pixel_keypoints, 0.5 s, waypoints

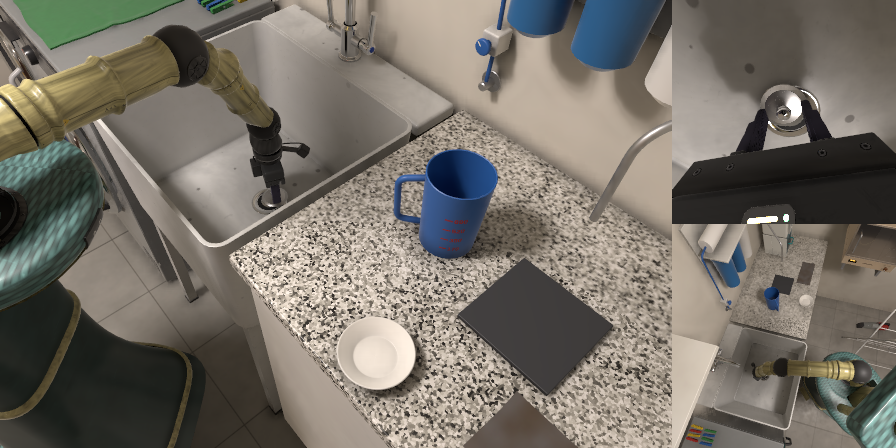R -158 -85 1331, 1 63 78, 30 74 -60, 47. Camera 1005, -1 -63 -78

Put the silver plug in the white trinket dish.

R432401504435438504441465504
